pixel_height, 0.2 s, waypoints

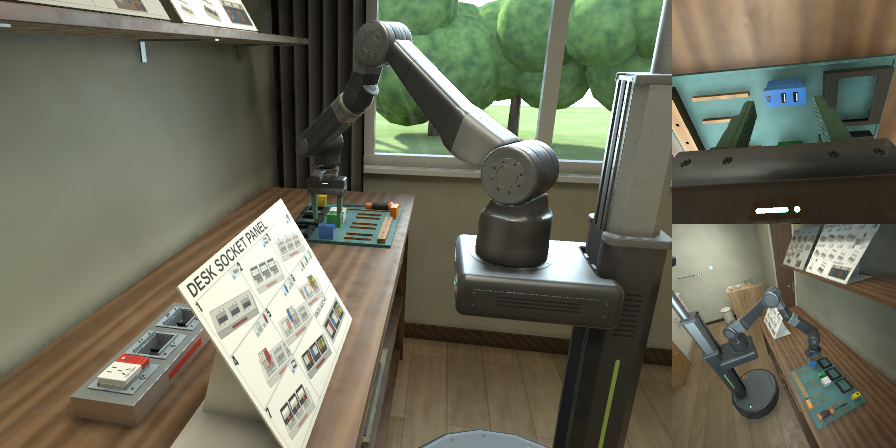R -28 461 1449, 0 100 -1, -98 0 21, 62. Base. Camera 541, 0 32 95, 100 0 0

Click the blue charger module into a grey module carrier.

R326219067501500499500 B500500500
